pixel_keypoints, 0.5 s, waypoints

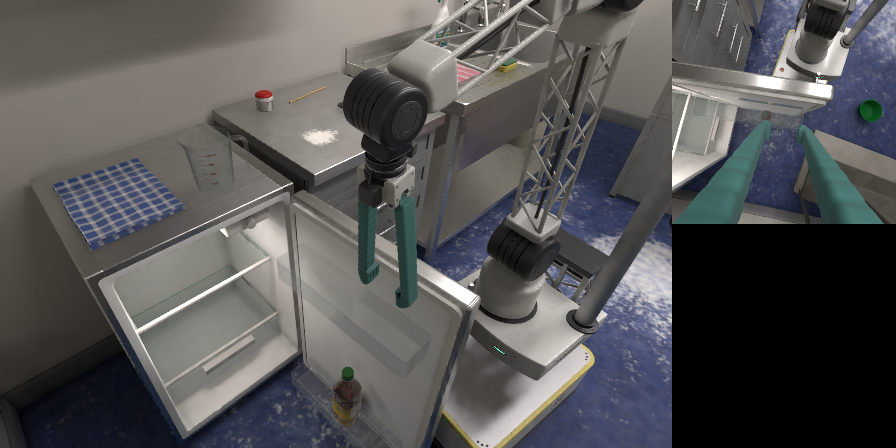R 108 125 862, 10 70 71, 73 44 -53, 70. Camera 1414, 0 -77 -63

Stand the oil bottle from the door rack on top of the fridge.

R494605558491624560521658565
